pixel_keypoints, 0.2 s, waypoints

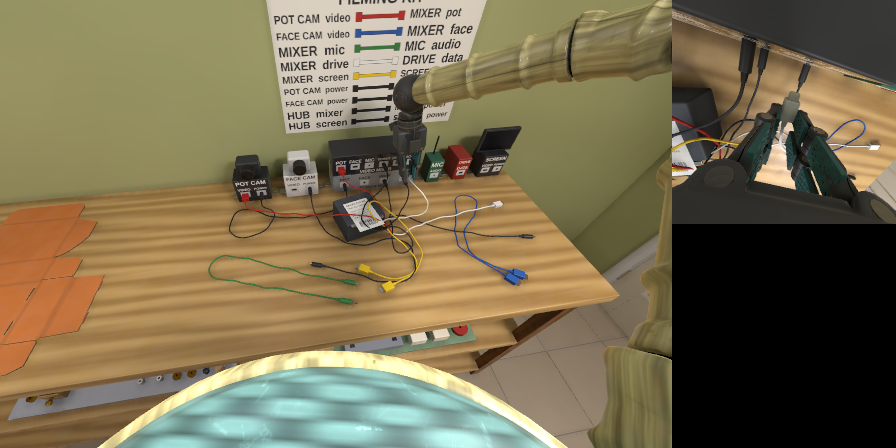R 221 -159 833, 16 71 68, 98 -21 0, 18. Base. Head 3 48. Camera 636, 0 -67 -75

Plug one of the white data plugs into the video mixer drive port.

R568364513564419512571417512 B500500500 E500499
